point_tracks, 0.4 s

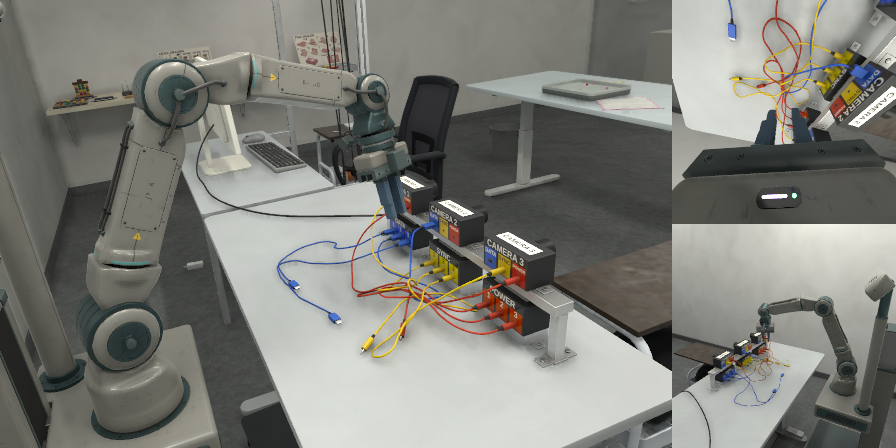R 115 -28 1009, 27 94 21, 67 -34 66, 21. Base. Camera 609, -9 -91 -40
0: (378.7, 148.6, 0.984)
1: (388.1, 212.3, 0.995)
2: (400.8, 205.4, 1.023)
base: (0.000, 0.000, 0.000)

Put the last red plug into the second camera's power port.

0: (373.4, 168.8, 0.968)
1: (370.6, 234.2, 0.976)
2: (392.0, 231.1, 0.981)
